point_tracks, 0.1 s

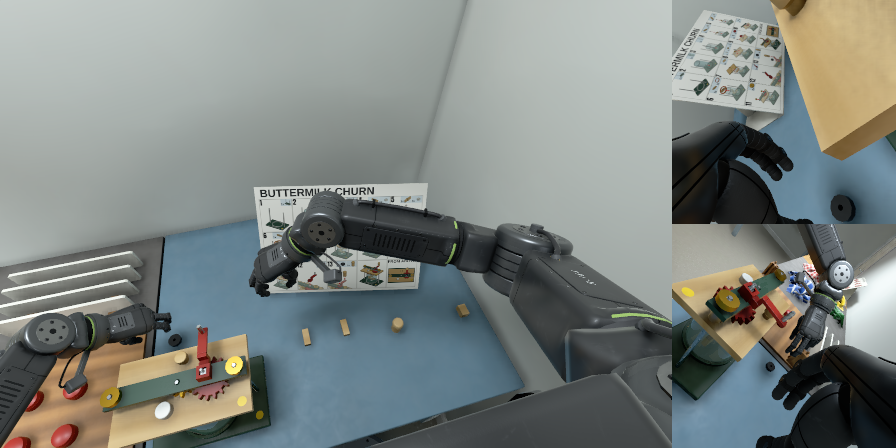R -113 121 613, -4 56 83, -96 20 -18, 31, tips 13 18 105, 20 61 106, 5 62 106, -9 33 56, -18 33 50. L -400 237 689, -10 46 88, -85 41 -32, 43, tips 13 -12 104, 20 -67 105, 5 -68 105, -8 -34 55, -18 -33 50. Base. Camera 809, 0 -62 -79
0: (268.3, 255.8, 0.514)
1: (289.8, 282.4, 0.618)
2: (263.3, 288.6, 0.608)
3: (0.013, 0.018, 0.105)
4: (0.020, 0.061, 0.106)
5: (0.005, 0.062, 0.106)
6: (-0.009, 0.033, 0.056)
7: (-0.018, 0.033, 0.050)
10: (124.2, 321.8, 0.583)
11: (135.6, 339.9, 0.679)
12: (165.6, 324.7, 0.699)
13: (0.013, -0.012, 0.104)
14: (0.020, -0.067, 0.105)
15: (0.005, -0.068, 0.105)
16: (-0.008, -0.034, 0.055)
17: (-0.018, -0.033, 0.050)
base: (0.000, 0.000, 0.000)

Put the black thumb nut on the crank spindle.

0: (269.7, 254.5, 0.515)
1: (291.1, 281.2, 0.619)
2: (264.7, 287.4, 0.610)
3: (0.013, 0.017, 0.105)
7: (-0.018, 0.032, 0.050)
10: (143.1, 324.6, 0.634)
11: (150.3, 339.3, 0.731)
12: (178.2, 325.6, 0.751)
